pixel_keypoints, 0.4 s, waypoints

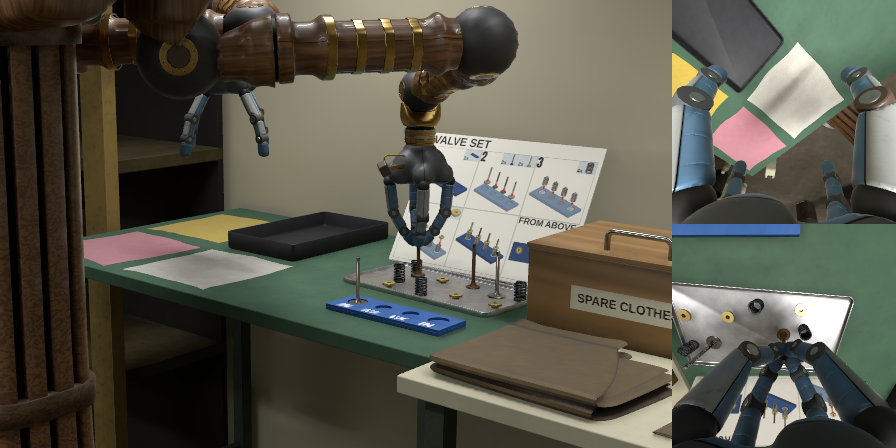R 159 24 2089, 0 98 19, -6 -19 98, 2, tips 0 -10 179, 10 0 179, 0 11 179, -12 0 179. L -229 -166 2248, 0 98 20, 75 13 -65, 195, tips 0 110 179, 110 0 179, 0 -110 179, -110 0 179. Base. Camera 1377, 0 -98 -20

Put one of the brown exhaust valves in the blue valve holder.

R581402493580495495579492492t500507496i489500494m500488494r510500494 L389294500 B500500500
